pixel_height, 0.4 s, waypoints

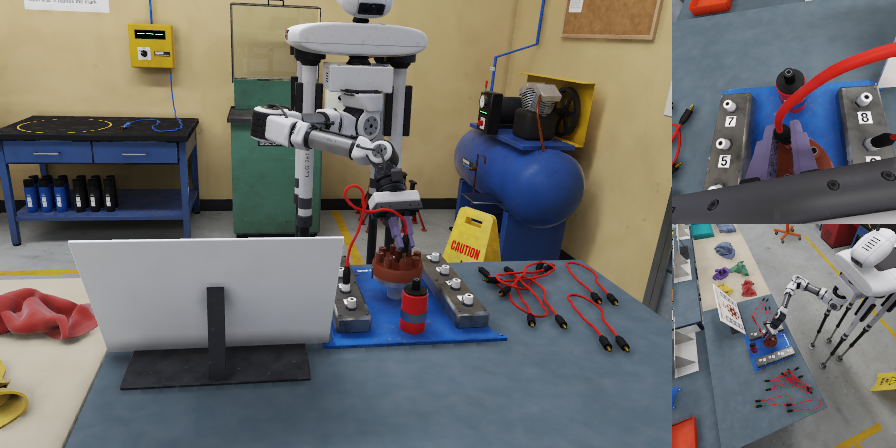R 171 439 1125, 21 73 -64, -95 -1 -32, 16. Base. Camera 605, 1 33 94, 100 -4 0

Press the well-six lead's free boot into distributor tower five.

R403251146500500500485
